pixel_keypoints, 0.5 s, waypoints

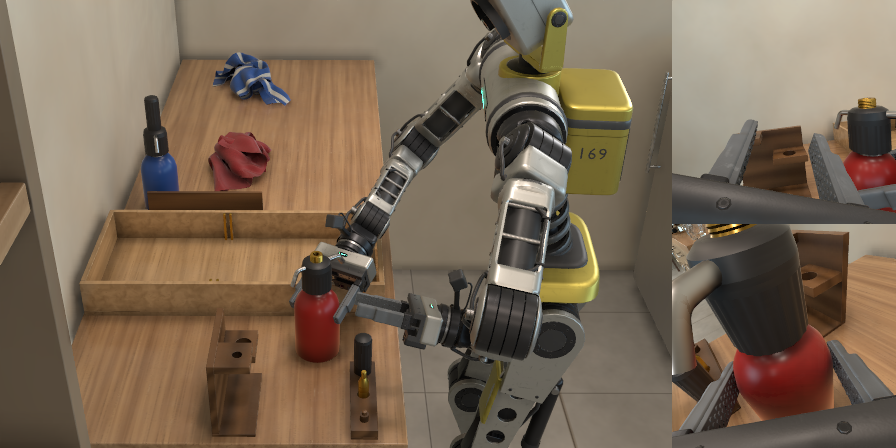R -33 148 1621, -47 73 -49, -86 -26 43, 79. L 44 130 1472, -97 -24 -5, 0 -21 98, 50. Base. Camera 1070, 0 -85 -52

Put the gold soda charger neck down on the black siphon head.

R511547500502634501459612499 L615694511542682517543724524 B500500500
